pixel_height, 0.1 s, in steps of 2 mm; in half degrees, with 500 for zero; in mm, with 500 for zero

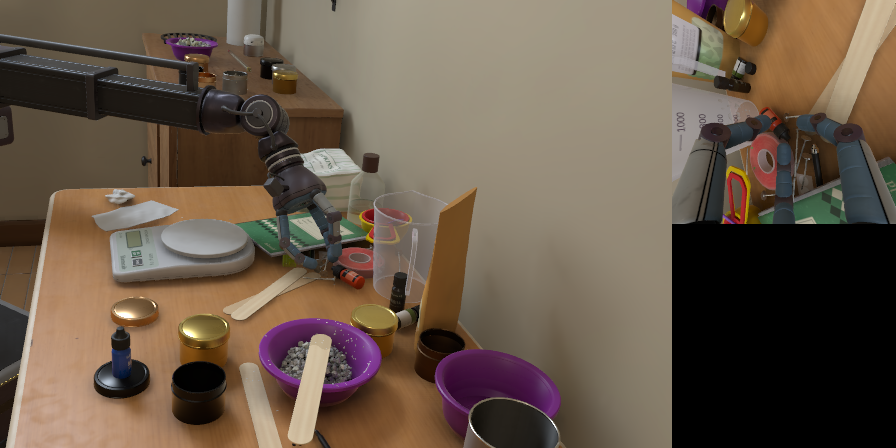R 30 484 989, 48 72 -50, -50 69 52, 35, tips 0 -26 146, 22 12 146, -22 13 147. Camera 1203, 4 40 92, 100 -10 0

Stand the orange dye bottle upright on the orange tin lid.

R332258356504501503499t500500500i500500500m501500500
